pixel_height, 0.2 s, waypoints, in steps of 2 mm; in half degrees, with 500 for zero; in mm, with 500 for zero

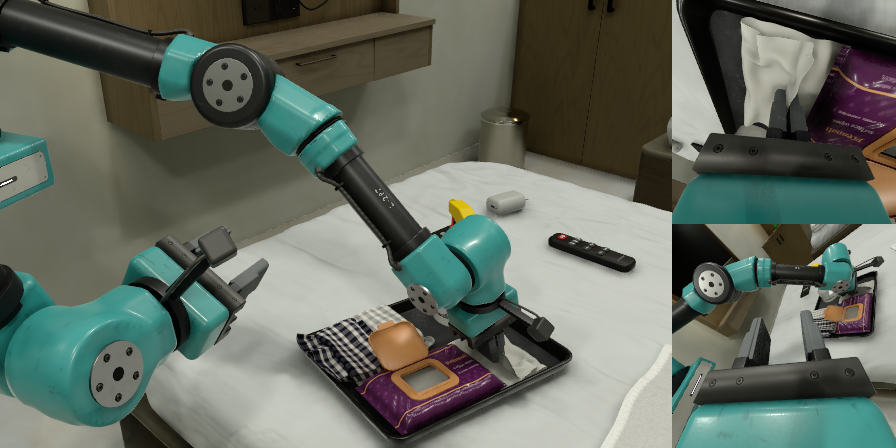R -107 334 607, 51 0 86, 75 50 -44, 40. L 221 641 881, 23 96 15, -83 28 -49, 2. Camera 1170, -1 44 90, 100 2 0

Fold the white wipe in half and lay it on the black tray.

R233260418 L488348264501503501498
